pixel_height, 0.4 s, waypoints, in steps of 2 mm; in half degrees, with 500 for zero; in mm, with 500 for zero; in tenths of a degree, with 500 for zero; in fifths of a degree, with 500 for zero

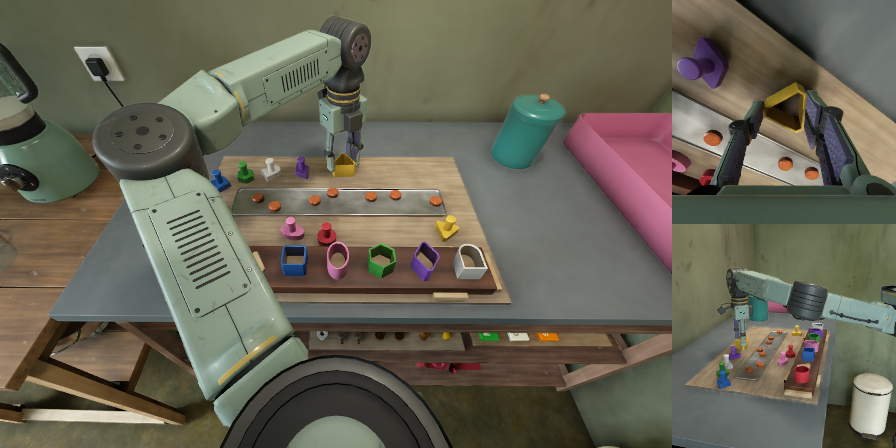R 14 431 562, 0 100 0, 84 0 54, 47. Base. Head 0 50. Camera 1298, 0 76 65, 100 0 0

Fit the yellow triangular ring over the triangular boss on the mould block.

R332151458500501500497 B500500500
